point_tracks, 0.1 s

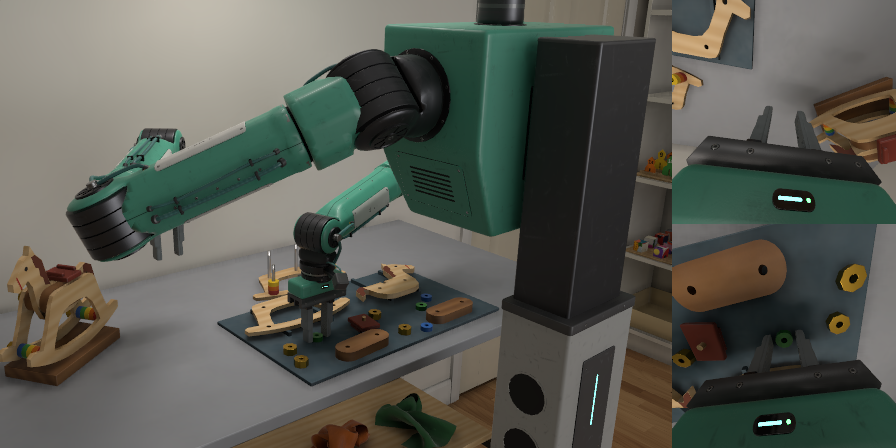R -38 215 1446, -2 95 30, -77 18 -61, 34. L -331 53 1436, -1 95 31, -77 19 -61, 34. Base. Camera 673, 2 -95 -31
0: (316.4, 275.3, 1.410)
1: (326.5, 327.8, 1.463)
2: (305.0, 335.3, 1.430)
10: (163.2, 191.3, 1.399)
11: (154.4, 253.0, 1.420)
12: (179.4, 247.1, 1.453)
base: (0.000, 0.000, 0.000)

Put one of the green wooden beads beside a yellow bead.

0: (316.5, 276.2, 1.410)
1: (326.6, 328.8, 1.463)
2: (305.1, 336.2, 1.430)
10: (163.3, 191.3, 1.399)
11: (154.4, 253.0, 1.420)
12: (179.5, 247.1, 1.453)
